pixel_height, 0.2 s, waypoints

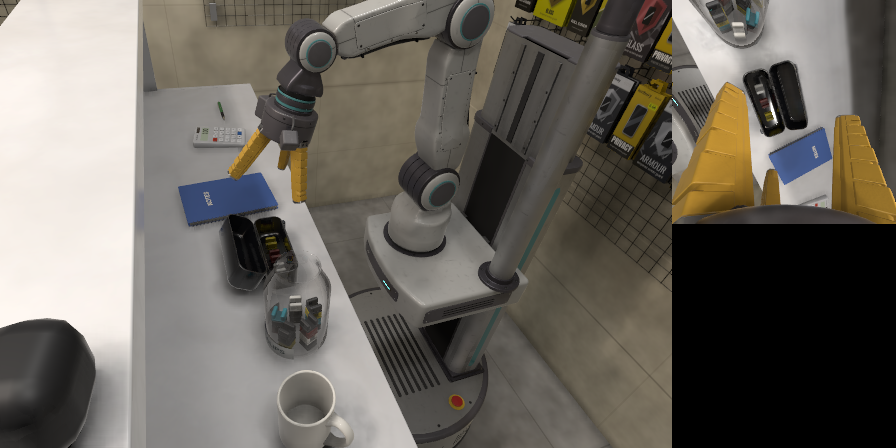R -85 445 634, -26 96 -11, -91 -28 -31, 101. Camera 643, 5 64 77, 100 -7 0

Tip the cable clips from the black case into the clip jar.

R270191178
